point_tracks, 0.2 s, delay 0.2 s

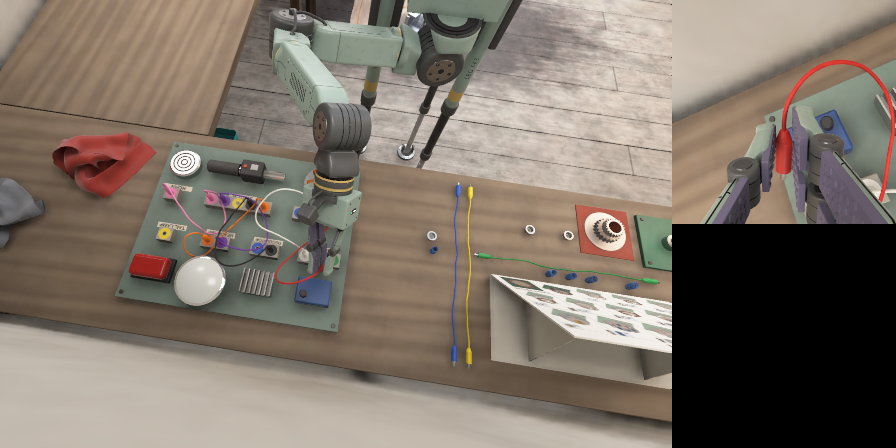R -24 72 607, -13 88 46, -86 -33 39, 11. Base. Camera 772, 4 -35 -94
0: (330.0, 202.7, 0.552)
1: (329.1, 265.3, 0.601)
2: (314.8, 259.0, 0.613)
base: (0.000, 0.000, 0.000)

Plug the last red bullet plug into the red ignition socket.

0: (321.3, 215.4, 0.632)
1: (321.2, 269.2, 0.682)
2: (307.6, 266.5, 0.685)
